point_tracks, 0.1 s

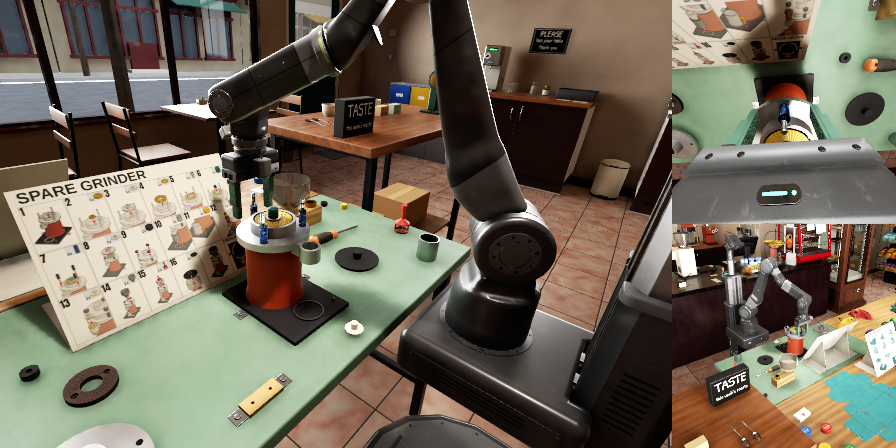R -178 -37 787, -5 90 43, 63 -31 71, 72. Base. Camera 515, 5 -90 -43
0: (249.5, 151.0, 0.735)
1: (234.6, 212.0, 0.754)
2: (268.6, 200.3, 0.820)
base: (0.000, 0.000, 0.000)

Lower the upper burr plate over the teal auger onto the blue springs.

0: (249.0, 139.1, 0.723)
1: (233.8, 201.4, 0.742)
2: (268.4, 190.4, 0.808)
